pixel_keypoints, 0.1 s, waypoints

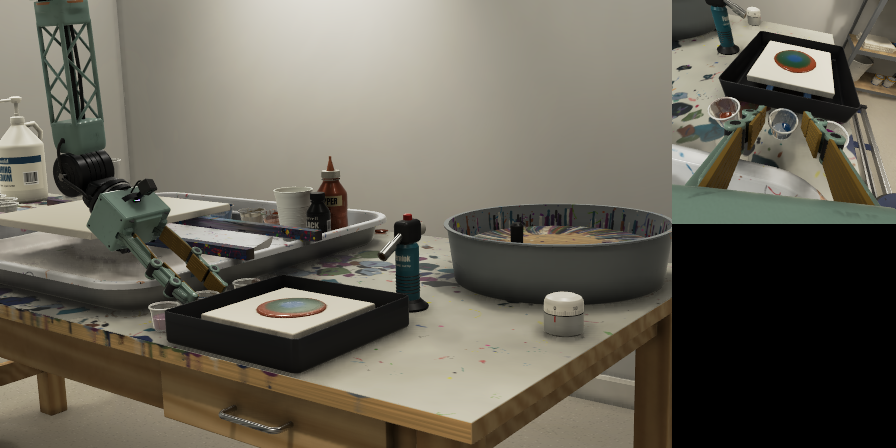R -241 115 1657, 70 63 -33, -55 17 -82, 66. Base. Camera 1236, -4 -98 -18

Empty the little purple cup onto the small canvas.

R317505495377561495344577495 B500500500
